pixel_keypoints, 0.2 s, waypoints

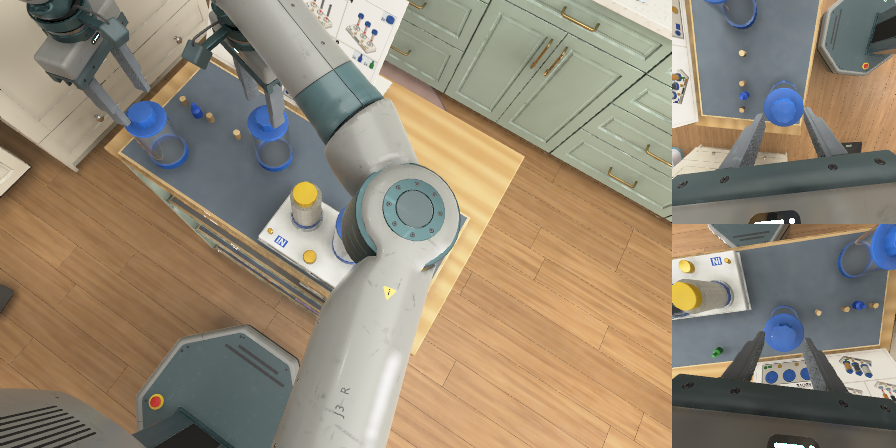R -126 -208 679, -5 30 95, -66 -73 20, 62. L -356 -213 667, -5 30 95, -32 90 -30, 62. Base. Camera 785, 5 -30 -95

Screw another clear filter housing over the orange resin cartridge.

R419260523 L257240500 B500500500
